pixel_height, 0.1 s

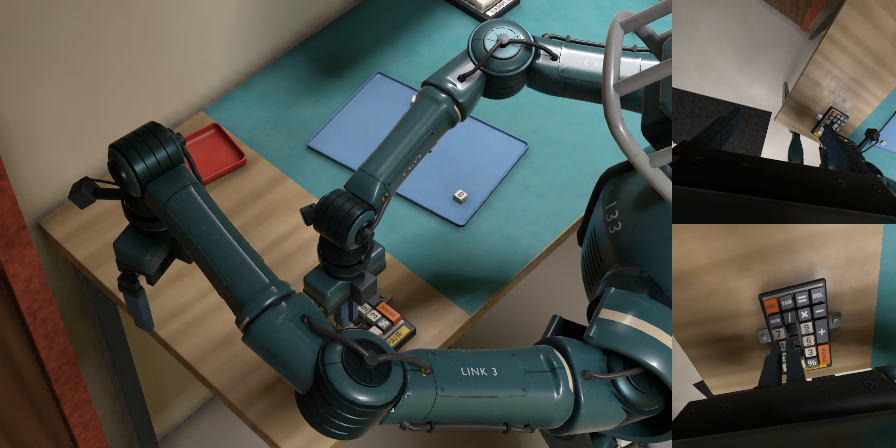R -9 1286 869, 0 100 0, 70 0 71, 7. L -203 1035 746, 0 100 0, 48 0 88, 110. Base. Camera 1340, -1 78 62, 100 2 0

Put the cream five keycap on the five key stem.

R349295069500494500516 L173280306500500500500 B500500500
